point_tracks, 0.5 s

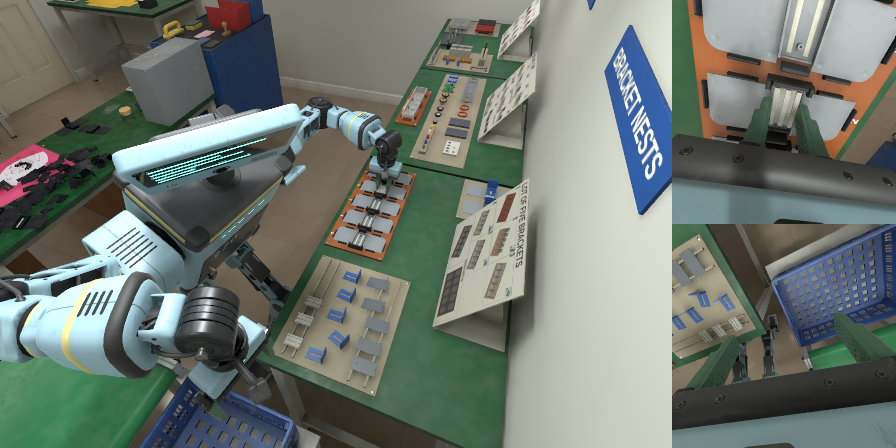R -155 267 596, 3 68 73, -54 63 -56, 110. L 181 -142 1349, 0 65 76, -92 -29 25, 28. Base. Camera 923, -3 -68 -73
0: (226.1, 350.0, 0.508)
1: (268.8, 347.7, 0.632)
2: (216.5, 414.9, 0.559)
10: (385.0, 161.9, 1.258)
11: (375.9, 184.6, 1.355)
12: (387.7, 187.9, 1.343)
base: (0.000, 0.000, 0.000)

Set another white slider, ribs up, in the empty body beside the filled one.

0: (226.1, 349.9, 0.508)
1: (268.8, 347.6, 0.632)
2: (216.5, 414.8, 0.559)
10: (383.8, 161.1, 1.262)
11: (373.9, 184.3, 1.358)
12: (389.5, 188.0, 1.341)
